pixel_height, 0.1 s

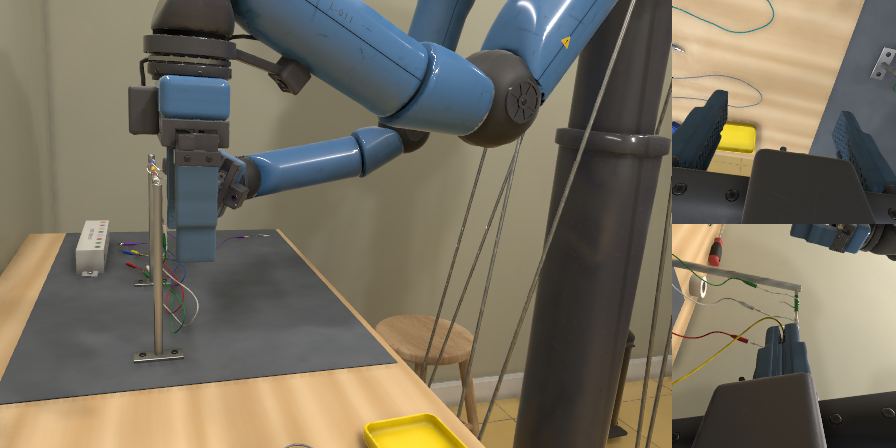R -183 143 746, -12 -6 -99, 40 -92 1, 3. L -115 120 459, 0 100 0, -33 0 94, 94. Base. Camera 319, 1 23 97, 100 -6 0

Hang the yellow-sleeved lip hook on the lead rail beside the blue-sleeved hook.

R191196167512496515497 L188228199 B500500500
